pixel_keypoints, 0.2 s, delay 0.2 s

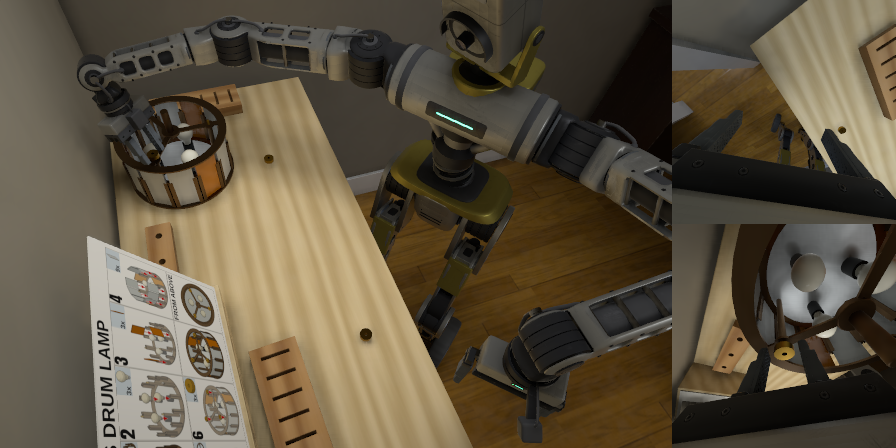R -432 -167 1091, 29 67 68, 42 -73 54, 40. L 248 260 719, -4 58 81, -89 -38 23, 110. Base. Camera 969, 4 -58 -81

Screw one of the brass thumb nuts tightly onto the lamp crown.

R297332487313407499321379503 L687711500 B500500500
